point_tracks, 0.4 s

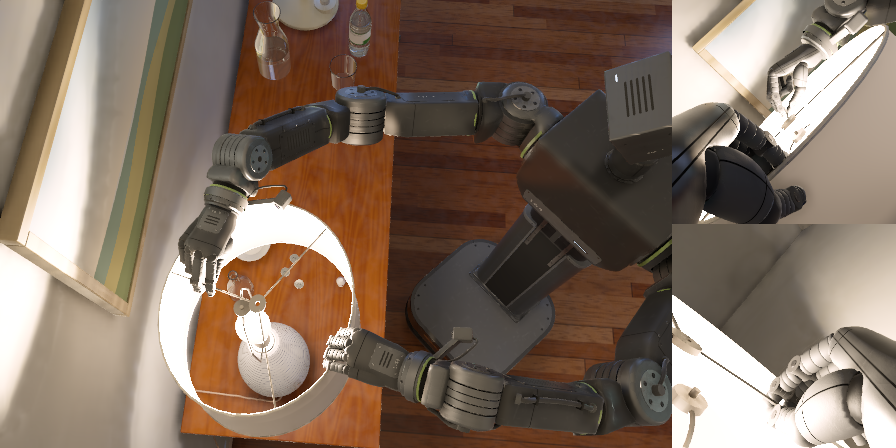R -189 93 893, -20 89 40, -25 35 -90, 0, tips 13 38 103, 20 43 104, 5 42 104, -9 36 47, -18 35 42. L 13 175 867, -47 14 87, 79 51 34, 0, tips 13 -34 103, 17 -48 105, 4 -46 105, -11 -50 102, -23 -58 92. Camera 1554, 1 -36 -93
0: (216.9, 212.9, 0.845)
1: (210.3, 283.1, 0.902)
2: (204.2, 289.1, 0.884)
3: (0.013, 0.038, 0.103)
4: (0.020, 0.043, 0.104)
5: (0.005, 0.042, 0.104)
6: (-0.009, 0.036, 0.047)
7: (-0.018, 0.035, 0.042)
10: (390.0, 347.8, 0.762)
11: (349.4, 347.8, 0.870)
12: (338.4, 341.5, 0.863)
13: (0.013, -0.034, 0.103)
14: (0.017, -0.048, 0.105)
15: (0.004, -0.046, 0.105)
16: (-0.011, -0.050, 0.102)
17: (-0.023, -0.058, 0.092)

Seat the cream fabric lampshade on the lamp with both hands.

0: (207.6, 217.6, 0.851)
1: (201.2, 286.9, 0.908)
2: (195.1, 293.0, 0.890)
3: (0.012, 0.047, 0.099)
4: (0.018, 0.037, 0.101)
5: (0.004, 0.038, 0.102)
6: (-0.009, 0.037, 0.047)
7: (-0.018, 0.034, 0.043)
10: (378.9, 352.5, 0.770)
11: (339.0, 351.2, 0.877)
12: (328.1, 345.2, 0.870)
13: (0.014, -0.044, 0.099)
14: (0.017, -0.042, 0.103)
15: (0.003, -0.044, 0.103)
16: (-0.010, -0.049, 0.101)
17: (-0.023, -0.056, 0.092)
